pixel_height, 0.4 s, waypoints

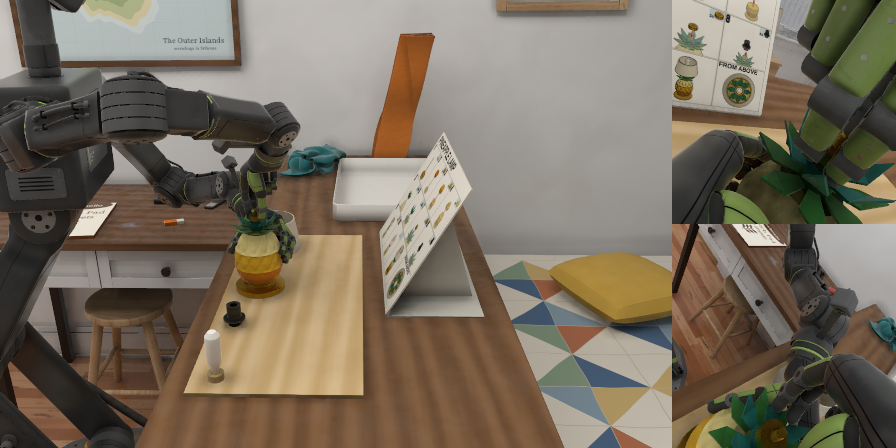R -165 466 1224, 1 100 0, -44 1 90, 38, tips 15 21 124, 24 76 126, 6 73 125, -10 40 66, -22 39 60. L -165 555 1225, -13 47 -87, -99 0 15, 92, tips 15 9 124, 21 -96 125, 5 -99 125, -12 -99 121, -28 -93 107. Base. Camera 650, 0 38 93, 100 1 0

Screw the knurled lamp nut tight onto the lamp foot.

R255210183500391500512t498493501i501506500m500500500r500500500l500501500 L258250094500500500485t499472503i498520501m500511501r501507501l500500500 B500500500
